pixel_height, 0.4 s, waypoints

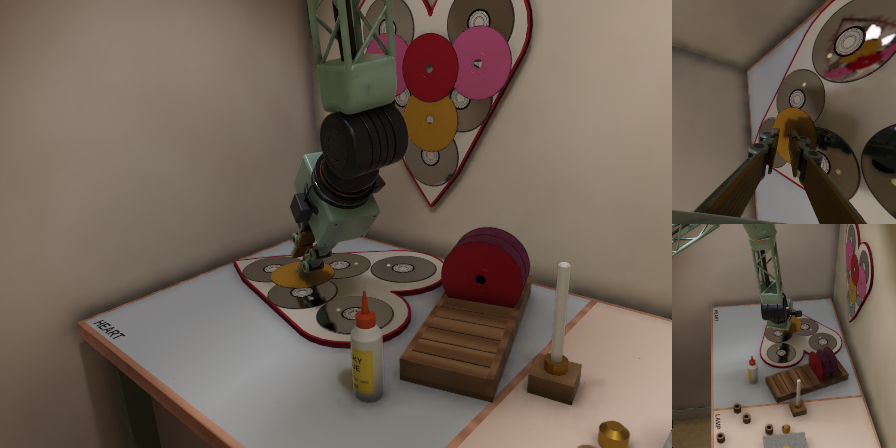R -78 358 874, -31 72 62, 32 70 -64, 20. Camera 411, -2 32 95, 100 6 0

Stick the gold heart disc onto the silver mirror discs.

R300257042500501500500
